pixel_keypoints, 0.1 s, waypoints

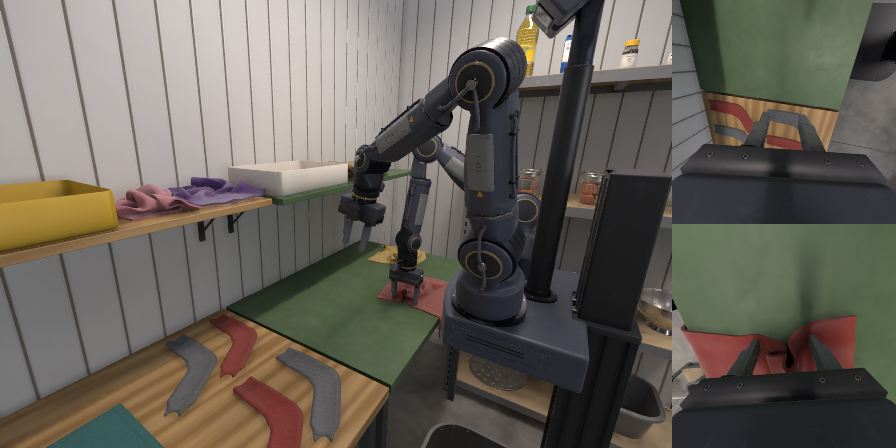R 248 271 1162, 0 96 27, -82 -16 55, 70. L 48 49 852, -18 91 38, 80 36 -49, 41. Base. Camera 585, 1 -96 -27

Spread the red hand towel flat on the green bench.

R560572465571624465547614466 L527463501 B500501500
